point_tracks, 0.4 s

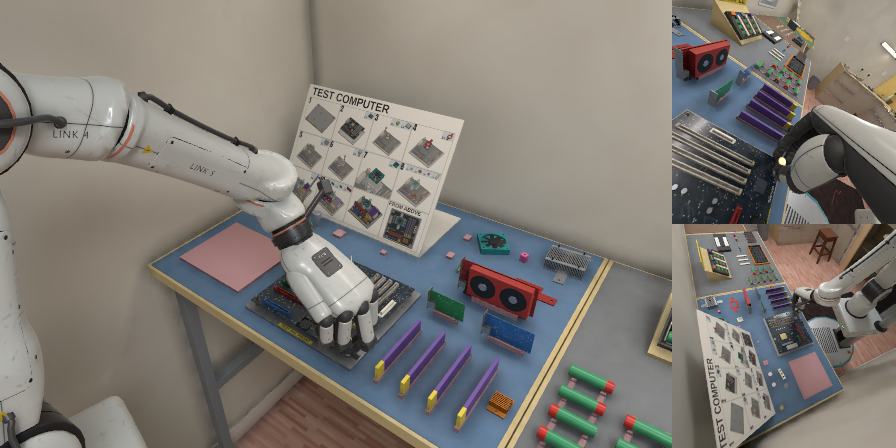R 17 188 826, 5 82 57, 74 35 -58, 7, tips 20 51 176, 33 79 178, 9 80 177, -14 57 89, -30 56 80. Base. Camera 667, -4 -83 -56
0: (342.7, 281.8, 0.758)
1: (339.3, 332.6, 0.834)
2: (351.7, 340.7, 0.818)
3: (0.020, 0.051, 0.176)
4: (0.033, 0.079, 0.178)
5: (0.009, 0.080, 0.177)
6: (-0.014, 0.057, 0.089)
7: (-0.030, 0.056, 0.080)
base: (0.000, 0.000, 0.000)

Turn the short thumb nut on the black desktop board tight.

0: (344.1, 282.2, 0.760)
1: (346.6, 332.8, 0.835)
2: (346.6, 341.9, 0.818)
3: (0.024, 0.070, 0.170)
4: (0.032, 0.072, 0.175)
5: (0.008, 0.073, 0.174)
6: (-0.014, 0.058, 0.083)
7: (-0.030, 0.057, 0.076)
